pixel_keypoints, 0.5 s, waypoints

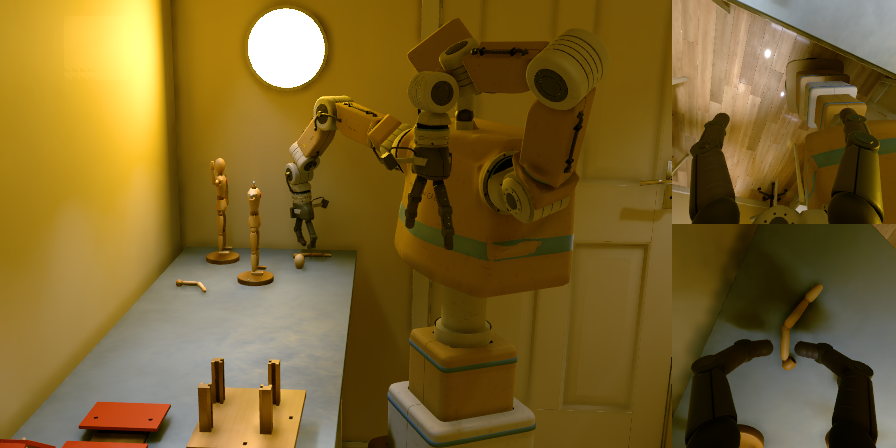R -89 72 2337, 9 96 28, 46 21 -86, 22, tips 0 -20 130, 0 19 131. L 158 12 1311, 0 97 24, -33 -23 92, 126, tips 0 75 146, 0 -74 147. Base. Camera 660, 1 -97 -24

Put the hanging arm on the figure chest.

R467493503469546502474551506t500500500i500500500 L593405500 B500500500
